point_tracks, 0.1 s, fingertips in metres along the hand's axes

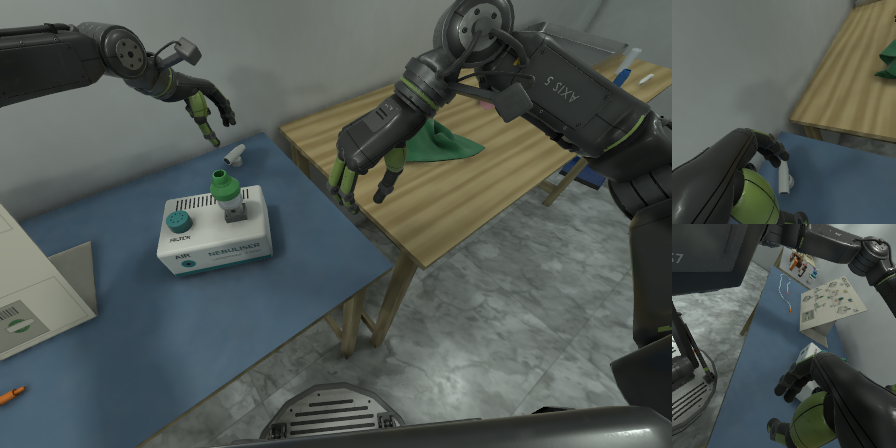R 44 -36 403, -2 65 76, -94 25 -24, 26, tips 15 26 124, 23 67 125, 6 67 125, -10 40 66, -21 39 60. L -248 -205 599, 23 63 74, -11 77 -62, 62, tips 15 -8 124, 23 -85 126, 6 -85 126, -10 -40 66, -22 -39 59. Base. Camera 491, 0 -62 -78
0: (375.3, 121.5, 0.312)
1: (379.1, 194.6, 0.408)
2: (350.3, 201.8, 0.397)
3 thumb: (0.015, 0.026, 0.124)
4 index: (0.023, 0.067, 0.125)
5 middle: (0.006, 0.067, 0.125)
6 ring: (-0.010, 0.040, 0.066)
7 little: (-0.021, 0.039, 0.060)
10: (185.9, 71.2, 0.510)
11: (213.4, 139.8, 0.574)
12: (227.4, 118.4, 0.625)
13 thumb: (0.015, -0.008, 0.124)
14 index: (0.023, -0.085, 0.126)
15 middle: (0.006, -0.085, 0.126)
16 ring: (-0.010, -0.040, 0.066)
17 little: (-0.022, -0.039, 0.059)
base: (0.000, 0.000, 0.000)

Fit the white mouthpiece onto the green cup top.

0: (375.3, 121.4, 0.312)
1: (379.1, 194.5, 0.408)
2: (350.2, 201.8, 0.397)
4 index: (0.024, 0.068, 0.125)
5 middle: (0.006, 0.068, 0.125)
10: (186.6, 77.2, 0.528)
11: (220.6, 140.6, 0.595)
12: (224.3, 120.0, 0.647)
14 index: (0.023, -0.086, 0.125)
16 ring: (-0.010, -0.041, 0.066)
17 little: (-0.021, -0.039, 0.059)
